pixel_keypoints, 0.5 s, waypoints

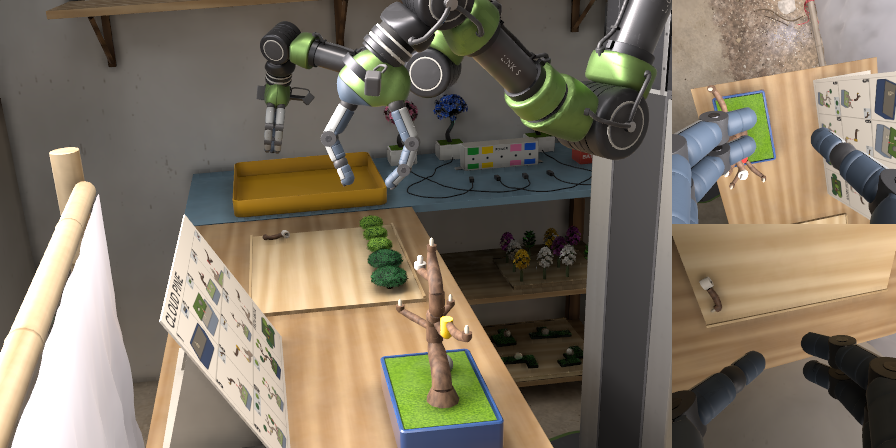R -145 -179 1881, -9 99 7, 7 8 -99, 26, tips 0 -23 145, 12 21 147, -12 21 147. L 43 -63 1038, -3 99 17, -99 -6 15, 40, tips 0 29 145, 12 -28 146, -12 -28 147. Base. Camera 734, -6 -94 -34

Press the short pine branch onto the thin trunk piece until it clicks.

R424302517426373533430380532i500500500m500500500 L537280499508422499557425499t500500500i500499500m500499500 B500500500
